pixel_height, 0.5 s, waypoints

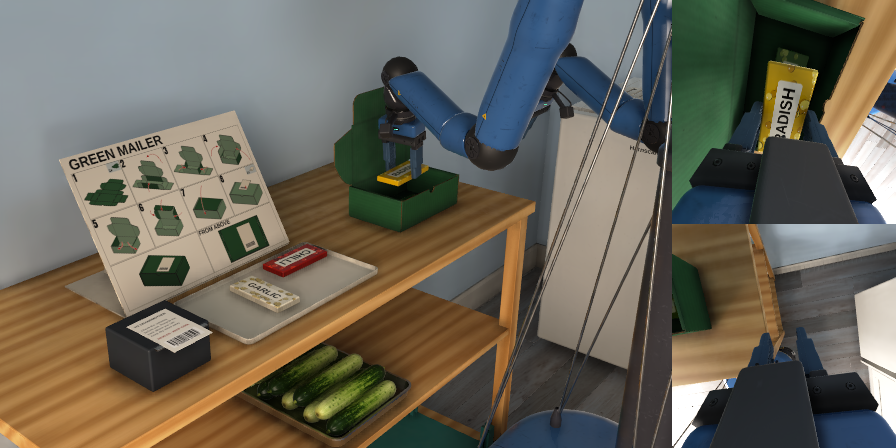R 440 594 1953, -31 91 29, 65 -2 76, 34. L 153 621 1778, 8 99 13, 80 1 -59, 58. Base. Camera 731, 0 39 92, 100 0 0

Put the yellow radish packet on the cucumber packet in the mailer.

R515133137 L408167106498508499497 B500500500
